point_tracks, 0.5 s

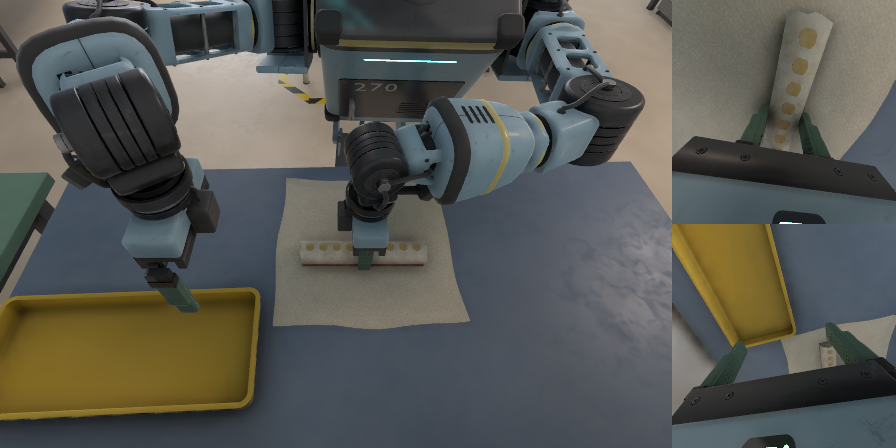R -170 43 468, 0 59 81, 0 -81 59, 110. L 46 44 633, -1 59 81, 1 81 -59, 42. Base. Camera 557, 1 -59 -81
0: (161.3, 195.0, 0.371)
1: (185.3, 307.2, 0.429)
2: (208.0, 216.3, 0.506)
10: (368.5, 204.6, 0.536)
11: (363.5, 265.7, 0.615)
12: (361.6, 234.3, 0.651)
base: (0.000, 0.000, 0.000)

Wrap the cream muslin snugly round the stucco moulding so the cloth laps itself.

0: (161.7, 194.6, 0.371)
1: (185.6, 306.8, 0.430)
2: (208.3, 216.0, 0.507)
10: (368.3, 204.9, 0.538)
11: (363.6, 270.9, 0.611)
12: (361.3, 230.7, 0.658)
